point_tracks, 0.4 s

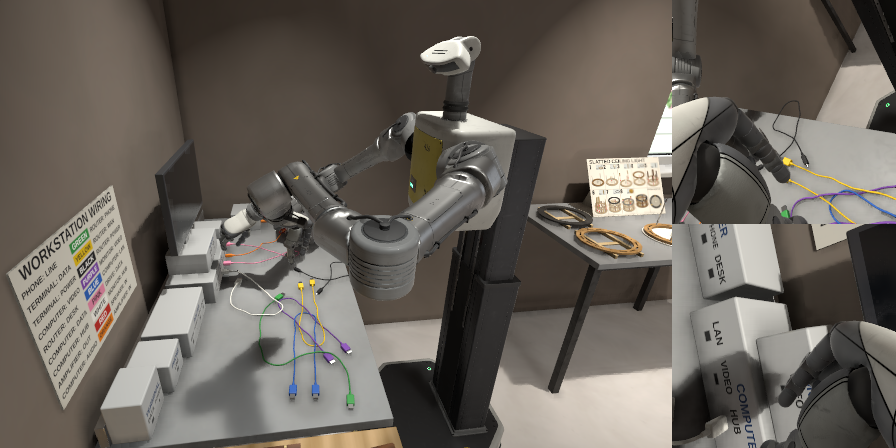R -361 75 1325, -36 59 72, -78 24 -58, 19, tips 15 26 134, 16 76 135, 7 47 80, -11 43 71. L -100 81 994, -9 88 46, -46 37 -81, 19, tips 15 -26 134, 16 -76 135, 7 -47 80, -11 -43 71. Base. Camera 776, 1 -91 -42
0: (236.8, 224.3, 1.238)
1: (236.2, 243.1, 1.337)
2: (225.6, 246.2, 1.314)
3: (0.015, 0.026, 0.134)
4: (0.016, 0.076, 0.135)
5: (0.007, 0.047, 0.080)
6: (-0.011, 0.043, 0.071)
10: (298.9, 213.0, 0.939)
11: (292.5, 257.6, 0.978)
12: (300.5, 251.0, 1.010)
13: (0.015, -0.026, 0.134)
14: (0.016, -0.076, 0.135)
15: (0.007, -0.047, 0.080)
16: (-0.011, -0.043, 0.071)
base: (0.000, 0.000, 0.000)

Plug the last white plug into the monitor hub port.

0: (229.8, 238.2, 1.226)
1: (238.7, 255.1, 1.330)
2: (227.0, 256.1, 1.322)
4: (0.017, 0.076, 0.135)
5: (0.006, 0.047, 0.080)
6: (-0.011, 0.044, 0.071)
10: (298.9, 213.0, 0.939)
11: (292.5, 257.6, 0.978)
12: (300.5, 251.1, 1.009)
13: (0.015, -0.025, 0.134)
